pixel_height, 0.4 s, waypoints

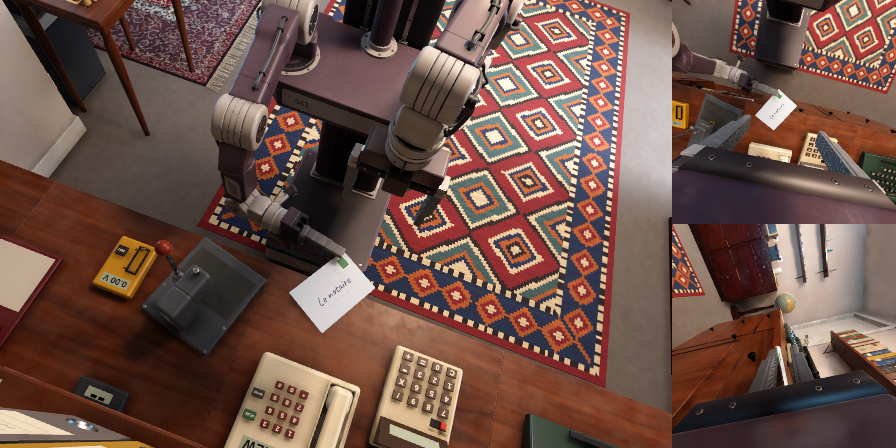R 124 929 381, 87 0 -49, 0 -100 0, 23. L 154 600 338, 0 100 0, 94 0 -33, 110. Camera 948, 11 89 44, 99 -13 0

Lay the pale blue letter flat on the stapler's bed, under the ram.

R365268012500500500491 L383202348500500500500
